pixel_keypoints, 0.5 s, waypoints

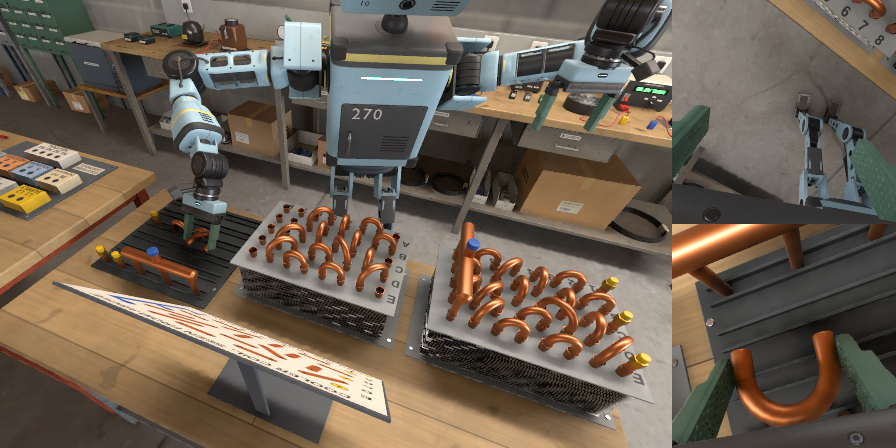R -378 45 849, -23 95 21, -90 -29 33, 78. L 495 -217 664, -4 74 68, -100 -1 -6, 110. Base. Camera 705, 5 -74 -67

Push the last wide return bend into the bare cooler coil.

R364456435380528451369511488 B500500500
